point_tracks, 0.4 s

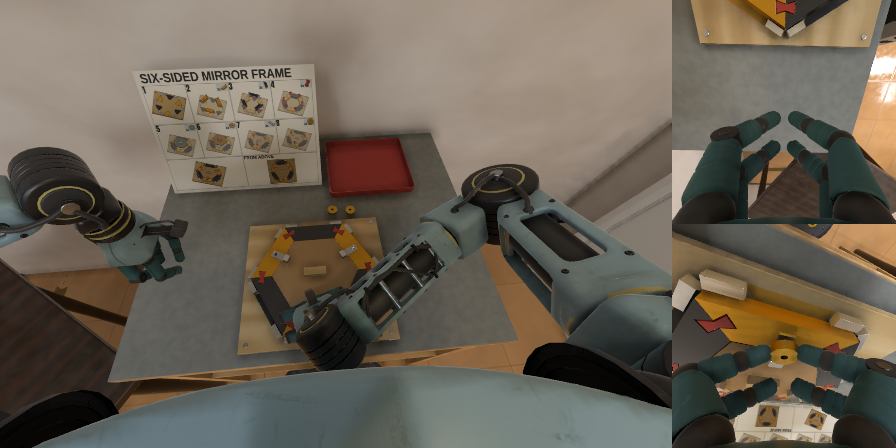R -45 175 534, -18 14 97, -91 35 -22, 19, tips 19 -18 109, 19 18 109, -19 14 107, -19 -14 108. L -313 73 481, 0 53 85, 10 85 -52, 7, tips 19 12 131, 19 -11 131, -19 -12 131, -19 11 131. Base. Head -5 58. Camera 588, 0 -53 -85
0: (320.1, 321.5, 0.417)
1: (321.7, 304.1, 0.538)
2: (303.9, 312.3, 0.529)
3: (0.019, -0.018, 0.109)
4: (0.019, 0.018, 0.109)
5: (-0.019, 0.014, 0.107)
6: (-0.019, -0.014, 0.108)
10: (120.4, 229.9, 0.379)
11: (164.2, 269.4, 0.474)
12: (167.7, 255.9, 0.488)
13: (0.019, 0.012, 0.131)
14: (0.019, -0.011, 0.131)
15: (-0.019, -0.012, 0.131)
16: (-0.019, 0.011, 0.131)
base: (0.000, 0.000, 0.000)
head: (-0.088, 1.012)

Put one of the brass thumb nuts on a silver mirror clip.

0: (320.2, 321.7, 0.417)
1: (323.4, 303.3, 0.539)
2: (302.2, 313.0, 0.529)
3: (0.019, -0.023, 0.109)
4: (0.019, 0.023, 0.109)
5: (-0.019, 0.020, 0.108)
6: (-0.019, -0.020, 0.108)
10: (120.6, 229.9, 0.379)
11: (164.3, 269.5, 0.474)
12: (167.8, 255.9, 0.488)
14: (0.019, -0.012, 0.131)
16: (-0.019, 0.012, 0.131)
